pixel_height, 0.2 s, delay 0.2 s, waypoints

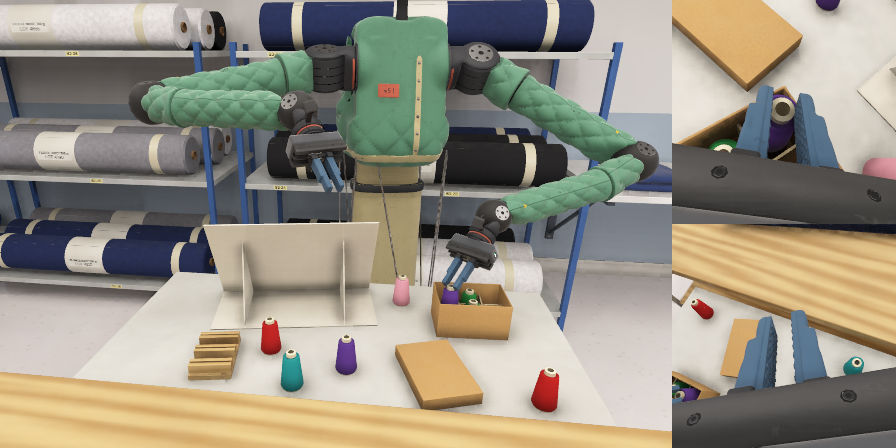R -5 243 852, 37 58 -73, -89 0 -45, 14. L 279 518 970, -57 61 -55, -69 0 73, 19. Base. Camera 653, 0 36 93, 100 0 0

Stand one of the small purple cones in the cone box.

R332184410 L450294100500500500481 B500500500
